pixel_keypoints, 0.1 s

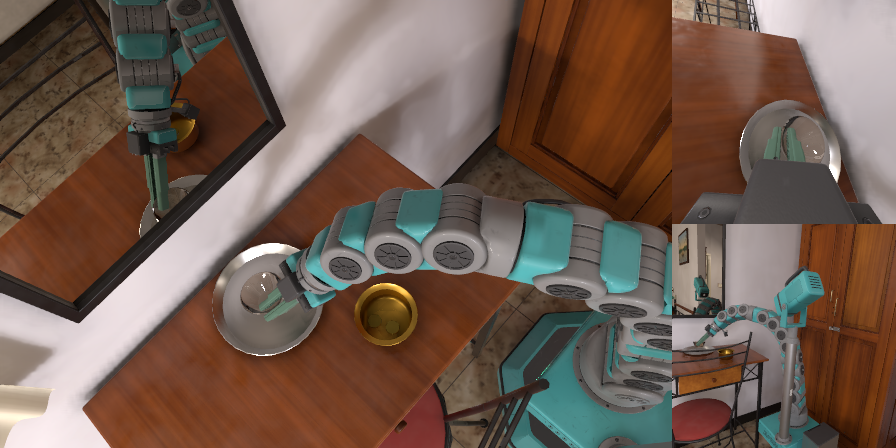R -107 137 901, -55 47 69, -50 -85 18, 8. Camera 1687, -16 -39 -91

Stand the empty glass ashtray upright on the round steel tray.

R474595520435637522429622518
